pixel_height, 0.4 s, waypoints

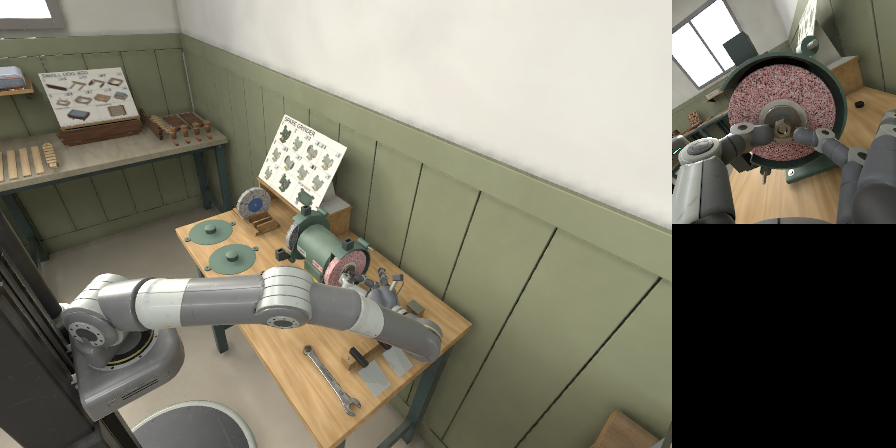R 84 717 732, -62 1 79, 68 51 53, 23, tips 0 -24 158, 30 125 157, 0 22 160, -30 122 159. Base. Camera 882, 3 58 81, 100 -5 0

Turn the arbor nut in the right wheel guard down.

R353271173501499500501t500500500i500500500m500500500r500503497 B500500500
